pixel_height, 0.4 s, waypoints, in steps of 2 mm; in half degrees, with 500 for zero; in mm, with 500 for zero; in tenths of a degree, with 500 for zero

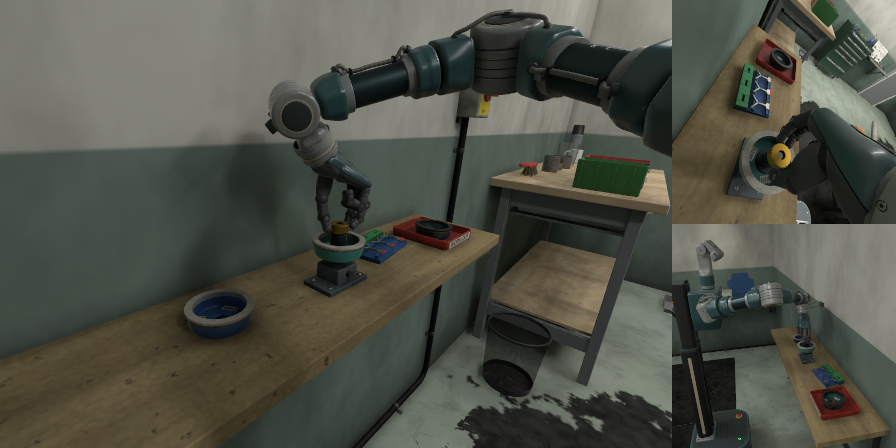R 16 194 610, 1 100 1, 82 -1 58, 36, tips 14 21 125, 24 72 125, 6 72 125, -10 42 59, -21 40 54. Base. Camera 1165, 2 31 95, 100 -5 0

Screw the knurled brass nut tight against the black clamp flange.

R339222485499420499501t501500500i500501500m500500500r500498506l501500504 B500500500
